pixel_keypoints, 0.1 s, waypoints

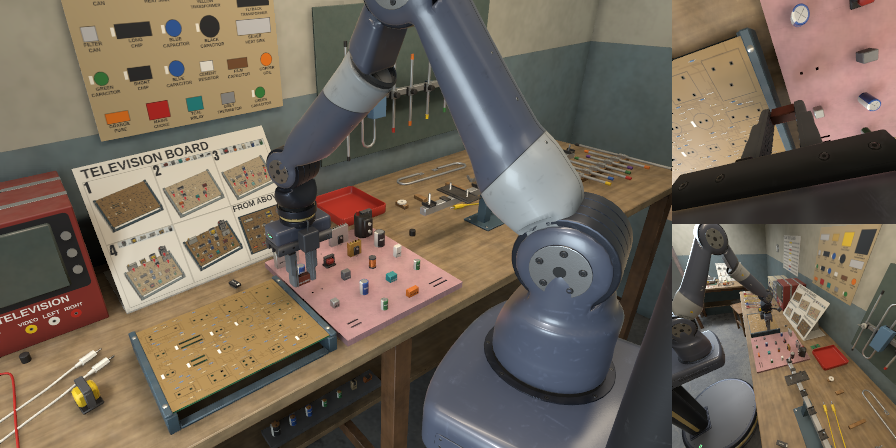R -63 98 878, 4 88 48, 82 -30 48, 27. Base. Camera 564, -4 -88 -47

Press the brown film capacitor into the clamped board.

R433526409435618422445611408 B500501500
